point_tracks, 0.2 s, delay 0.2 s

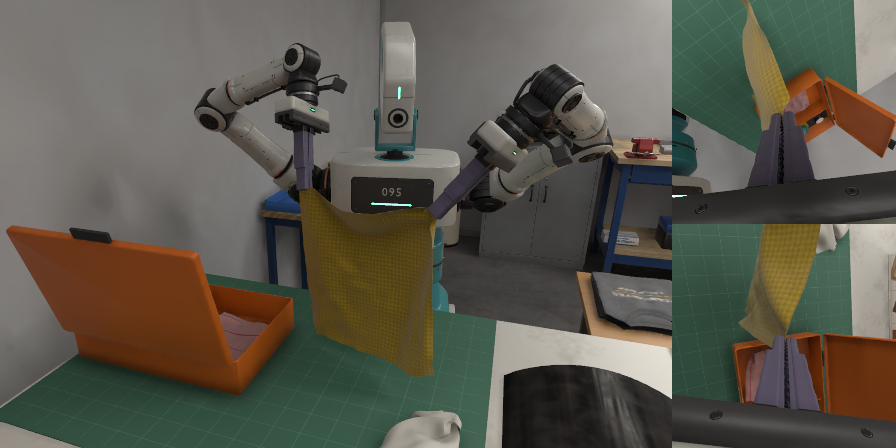R -65 -80 997, 2 100 -7, -54 -5 -84, 2. L 175 -24 839, -62 70 37, -55 -5 -84, 2. Base. Camera 629, -1 -94 -34
0: (302.3, 126.1, 1.006)
1: (306.5, 184.4, 1.006)
2: (300.2, 183.2, 0.988)
10: (488.4, 156.8, 0.795)
11: (434.7, 208.4, 0.829)
12: (439.5, 209.3, 0.848)
base: (0.000, 0.000, 0.000)

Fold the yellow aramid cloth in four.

0: (300.6, 125.1, 1.003)
1: (305.1, 183.6, 1.006)
2: (299.2, 182.7, 0.989)
10: (494.1, 158.5, 0.789)
11: (438.6, 209.2, 0.825)
12: (444.0, 209.9, 0.846)
